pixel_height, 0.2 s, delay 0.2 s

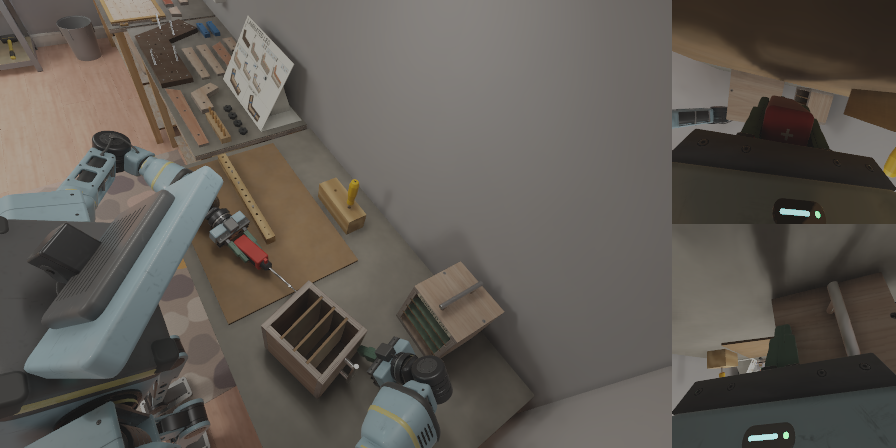R 166 878 268, -54 70 46, -65 0 -76, 0. L -155 891 547, 72 32 -61, 65 -1 76, 42. Base. Camera 944, 9 79 60, 99 -11 0

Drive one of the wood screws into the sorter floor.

R363350067500500500501 L252253058499500500490
